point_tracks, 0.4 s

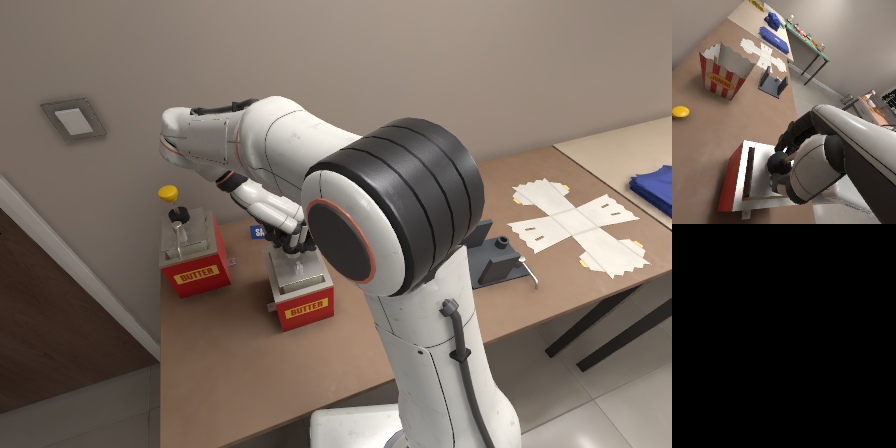R -94 36 714, 0 70 72, 100 6 -6, 35, tips 19 34 176, 34 91 178, 9 91 177, -15 61 79, -31 60 72. Base. Head -4 47. Camera 1565, 0 -68 -73
0: (285.4, 198.1, 0.628)
1: (278.9, 239.1, 0.716)
2: (304.1, 240.7, 0.713)
3: (0.019, 0.034, 0.176)
4: (0.034, 0.091, 0.178)
5: (0.009, 0.091, 0.177)
6: (-0.015, 0.061, 0.079)
7: (-0.031, 0.060, 0.072)
base: (0.000, 0.000, 0.000)
head: (-0.071, 0.821)

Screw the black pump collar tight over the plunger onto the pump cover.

0: (285.7, 198.3, 0.629)
1: (283.2, 236.7, 0.722)
2: (298.9, 243.9, 0.708)
3: (0.020, 0.036, 0.176)
4: (0.034, 0.090, 0.178)
5: (0.009, 0.090, 0.177)
6: (-0.015, 0.062, 0.079)
